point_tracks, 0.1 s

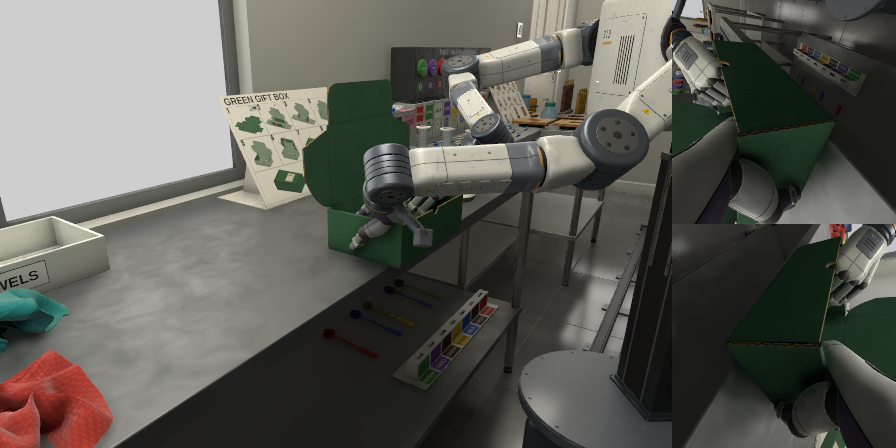R 187 -26 1060, -42 61 68, -68 29 -68, 4, tips 12 41 122, 21 59 123, 5 60 124, -12 61 121, -27 61 109. L 49 37 884, -54 58 61, -66 16 -73, 4, tips 15 -27 123, 22 -46 124, 5 -45 124, -12 -52 120, -27 -49 109. Base. Camera 348, -2 -94 -33
0: (450.3, 174.8, 0.979)
1: (421.9, 209.7, 1.068)
2: (415.9, 212.6, 1.052)
3: (0.012, 0.041, 0.122)
4: (0.021, 0.059, 0.123)
5: (0.005, 0.060, 0.124)
6: (-0.012, 0.061, 0.121)
7: (-0.027, 0.061, 0.109)
10: (401.5, 203.7, 0.811)
11: (357.3, 243.9, 0.876)
12: (365.1, 241.5, 0.893)
13: (0.015, -0.027, 0.123)
14: (0.022, -0.046, 0.124)
15: (0.005, -0.045, 0.124)
16: (-0.012, -0.052, 0.120)
17: (-0.027, -0.049, 0.109)
base: (0.000, 0.000, 0.000)

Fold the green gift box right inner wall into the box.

0: (450.3, 177.5, 0.980)
1: (420.8, 211.7, 1.068)
2: (415.8, 214.1, 1.055)
3: (0.019, 0.068, 0.108)
4: (0.020, 0.049, 0.119)
5: (0.005, 0.053, 0.121)
6: (-0.012, 0.059, 0.120)
7: (-0.027, 0.060, 0.109)
10: (400.7, 205.2, 0.812)
11: (357.3, 245.3, 0.878)
12: (364.1, 243.2, 0.893)
13: (0.019, -0.057, 0.112)
14: (0.019, -0.028, 0.115)
15: (0.005, -0.036, 0.118)
16: (-0.012, -0.051, 0.120)
